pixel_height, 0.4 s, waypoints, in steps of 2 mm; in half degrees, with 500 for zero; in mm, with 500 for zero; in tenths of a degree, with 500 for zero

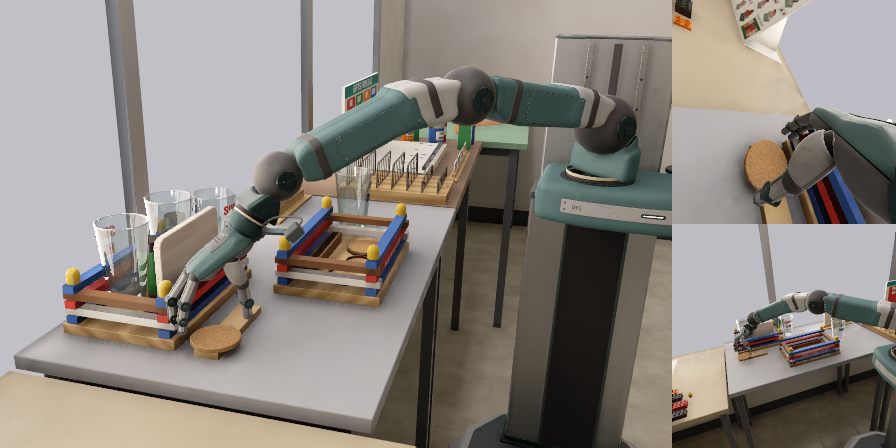R -181 460 908, 0 100 0, -90 0 -44, 88, tips 15 -5 124, 24 98 125, 6 98 125. Base. Camera 1312, 0 32 95, 100 -1 0

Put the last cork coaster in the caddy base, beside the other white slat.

R216327417500500500500t500500500i500500500m500500500 B500500500
